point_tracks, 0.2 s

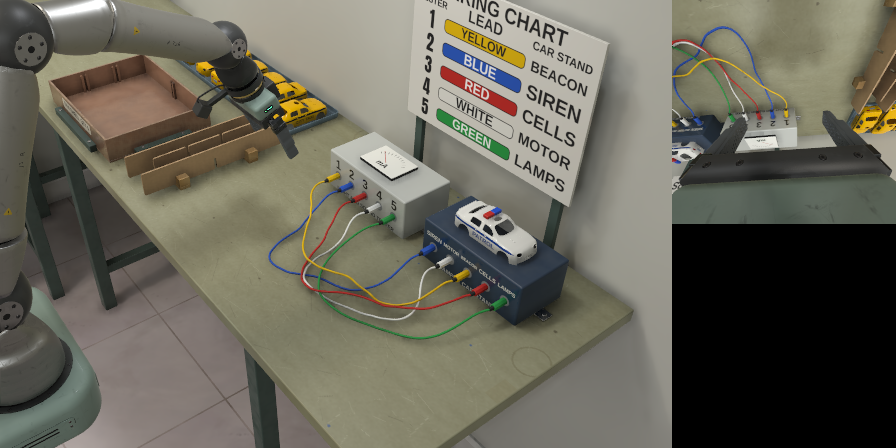R -116 -162 1378, 30 59 75, -60 -50 63, 110. Camera 919, 0 -78 -62
0: (247.3, 89.5, 1.288)
1: (292.0, 151.3, 1.337)
2: (254.1, 121.6, 1.419)

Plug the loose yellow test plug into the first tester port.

done
